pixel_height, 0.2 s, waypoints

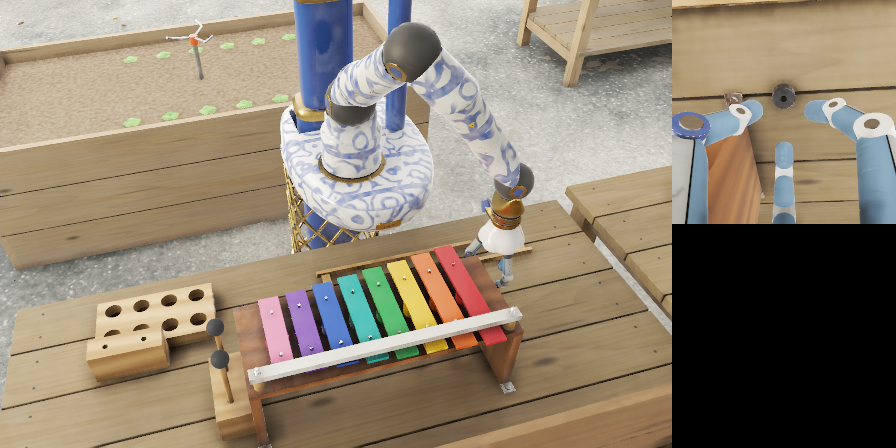R 315 959 896, 0 100 0, 95 0 -32, 43, tips 0 -30 147, 25 15 146, -26 15 147. Base. Camera 1040, -2 67 74, 100 3 0

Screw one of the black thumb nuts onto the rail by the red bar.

R491279055499500500500t500500501i500500500m501500499 B500500500
